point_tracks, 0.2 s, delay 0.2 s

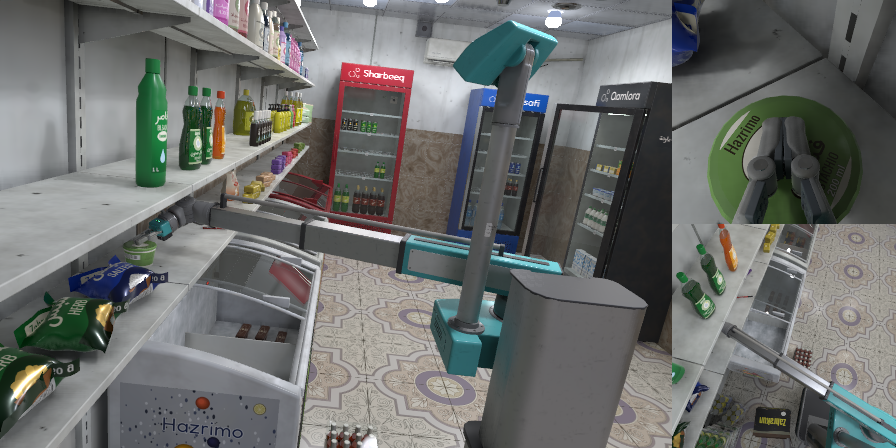R -581 50 1403, -52 49 -69, -85 -22 48, 0. Camera 1646, 11 -96 -24
0: (168.7, 220.1, 1.486)
1: (139.7, 240.9, 1.398)
2: (135.3, 239.3, 1.407)

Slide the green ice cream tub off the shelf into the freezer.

0: (182.2, 218.1, 1.535)
1: (155.1, 238.3, 1.447)
2: (150.8, 236.8, 1.457)
